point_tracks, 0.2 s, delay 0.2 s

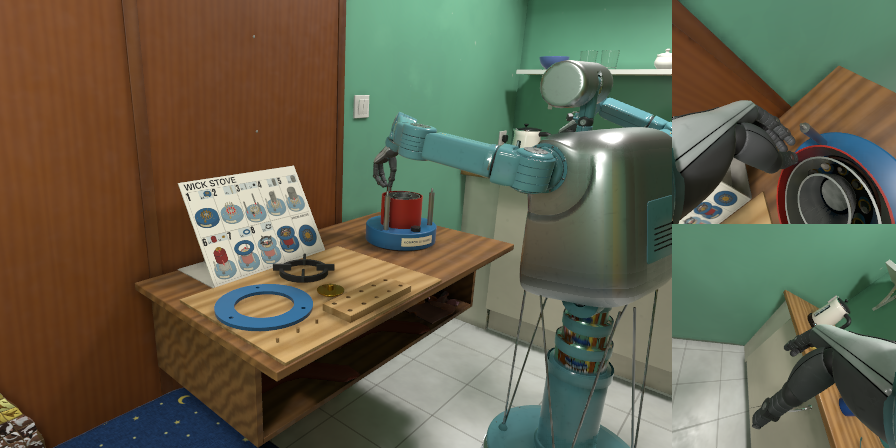R 884 -274 1853, -2 96 29, -13 -29 95, 96, tips 15 -12 123, 21 106 124, 4 106 125. L 180 -143 1681, 12 97 20, 72 5 -69, 9, tips 15 -35 125, 24 -59 126, 6 -58 125. Base. Camera 538, 2 -96 -29
0: (568.3, 120.6, 1.818)
1: (572.4, 154.5, 1.798)
2: (555.0, 150.1, 1.908)
3: (0.015, -0.012, 0.123)
4: (0.021, 0.106, 0.124)
5: (0.004, 0.106, 0.125)
10: (382.7, 148.1, 1.657)
11: (389.5, 182.4, 1.671)
12: (383.0, 182.4, 1.691)
13: (0.015, -0.035, 0.125)
14: (0.024, -0.059, 0.126)
15: (0.006, -0.058, 0.125)
base: (0.000, 0.000, 0.000)

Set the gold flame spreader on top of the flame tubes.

10: (382.7, 148.1, 1.657)
11: (396.6, 182.4, 1.650)
12: (376.2, 182.5, 1.712)
13: (0.015, 0.012, 0.123)
14: (0.016, -0.106, 0.124)
15: (0.006, -0.043, 0.076)
